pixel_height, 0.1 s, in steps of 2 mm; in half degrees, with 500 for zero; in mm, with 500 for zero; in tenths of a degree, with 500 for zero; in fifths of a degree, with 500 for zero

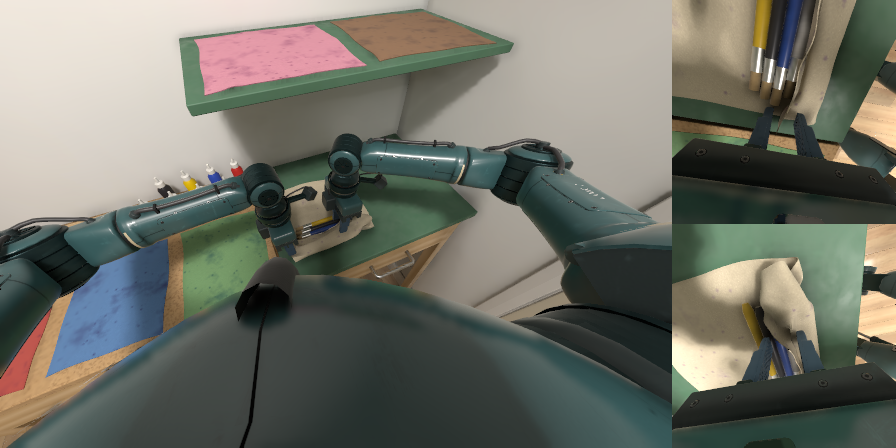R 10 477 351, -5 100 -2, 39 0 -92, 35. L -118 488 288, 5 100 1, 39 -1 -92, 30. Base. Head -13 54. Camera 1308, 0 81 59, 100 0 0

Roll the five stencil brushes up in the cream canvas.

R339222416500500500495 L288243411500500500495 B500500500
